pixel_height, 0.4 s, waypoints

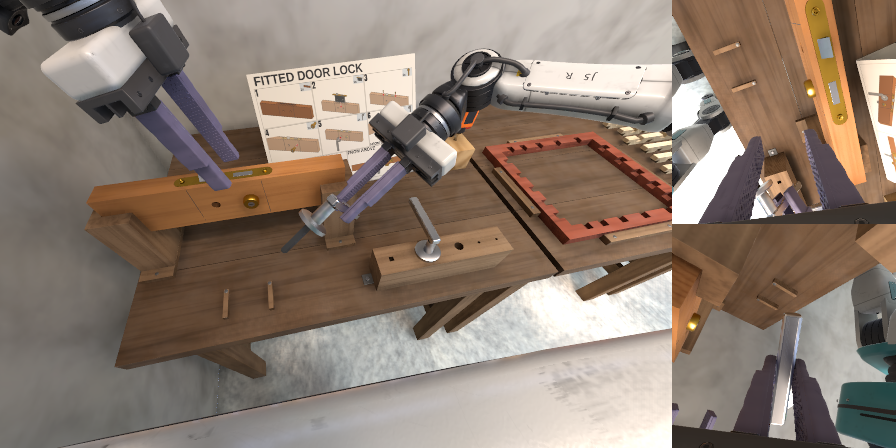R 12 308 260, -71 55 -44, 60 15 -78, 17. L -155 230 271, 24 97 5, -2 -5 100, 44. Base. Head -10 53. Camera 520, 0 80 60, 100 0 0

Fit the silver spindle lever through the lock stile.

R332210209479522512483 L273179289498469490500 B500500500
